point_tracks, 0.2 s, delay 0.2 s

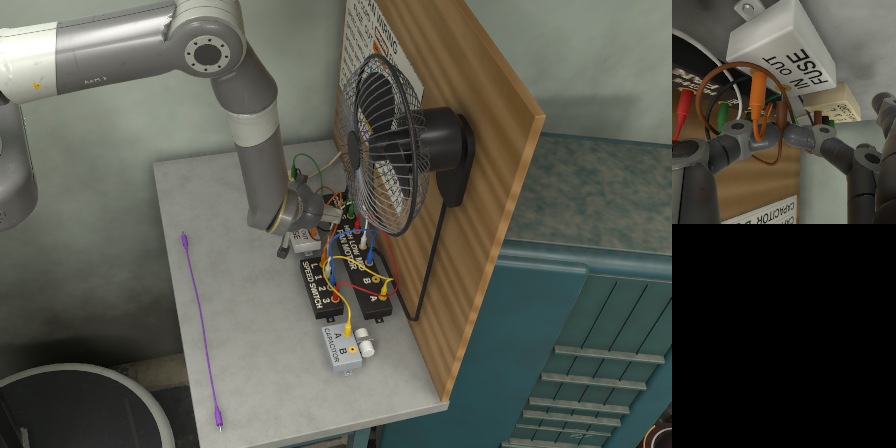R -52 -39 1604, 21 -4 98, -94 -30 19, 3, tips 0 -16 158, 30 94 177, 0 10 161, -30 94 177. Base. Camera 1211, 7 -68 -73
0: (295.1, 205.5, 1.487)
1: (315.3, 206.1, 1.602)
2: (305.2, 203.0, 1.607)
3: (0.000, -0.016, 0.158)
4: (0.030, 0.094, 0.177)
5: (0.000, 0.010, 0.161)
6: (-0.030, 0.094, 0.177)
base: (0.000, 0.000, 0.000)

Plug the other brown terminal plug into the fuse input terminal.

0: (295.1, 203.8, 1.483)
1: (312.6, 210.6, 1.599)
2: (303.8, 207.8, 1.603)
3: (0.000, -0.007, 0.152)
4: (0.030, 0.095, 0.176)
5: (0.000, -0.007, 0.151)
6: (-0.030, 0.095, 0.176)
